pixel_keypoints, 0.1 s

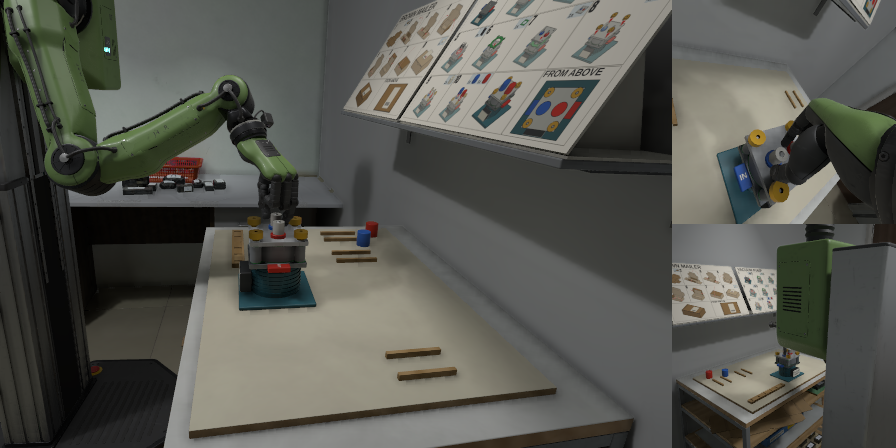R -110 -16 756, -8 95 31, 78 26 -57, 18, tips 15 23 125, 15 70 126, 7 43 73, -10 41 66. Base. Camera 1193, 7 -95 -30

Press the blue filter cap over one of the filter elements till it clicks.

R443384499432477501448486497t500495500i500506500m500500500r500500500 B500500500
